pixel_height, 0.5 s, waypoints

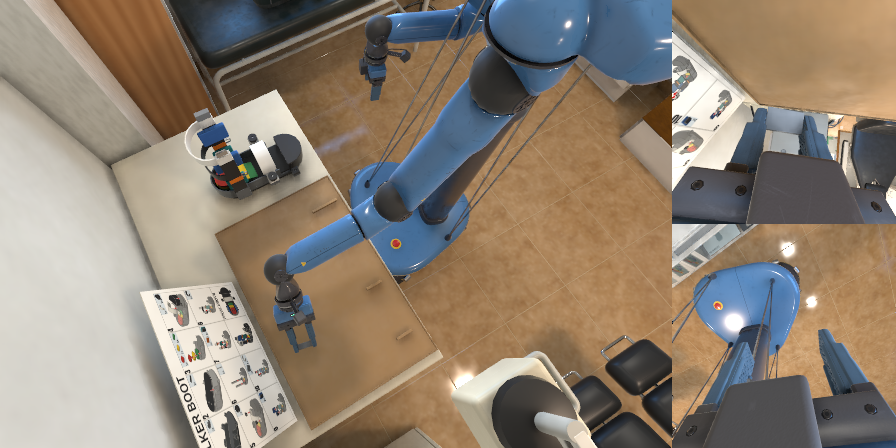R 107 1018 840, 0 100 0, -18 0 98, 72. L -93 1045 47, 23 65 -73, 95 0 31, 37. Base. Camera 1121, -1 94 34, 100 1 0

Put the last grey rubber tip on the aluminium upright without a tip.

R371086103500500500500 L284332114504463547463 B500500500
